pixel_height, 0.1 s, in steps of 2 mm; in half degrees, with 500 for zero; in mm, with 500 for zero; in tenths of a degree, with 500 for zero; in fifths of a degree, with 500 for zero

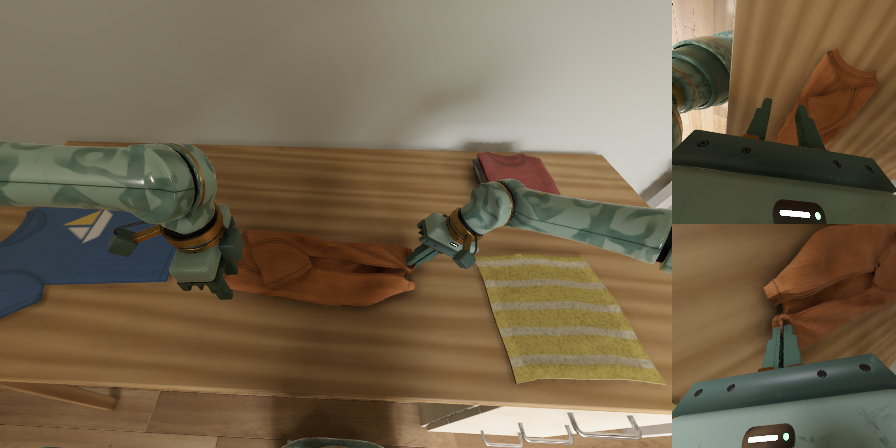R 172 525 338, -50 86 1, -86 -50 10, 3. L -175 405 221, 0 100 -1, -4 1 100, 34. Base. Head 3 50. Camera 1358, 0 77 64, 100 0 0

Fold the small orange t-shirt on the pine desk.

R413259417500500499519 B500500500 E500500
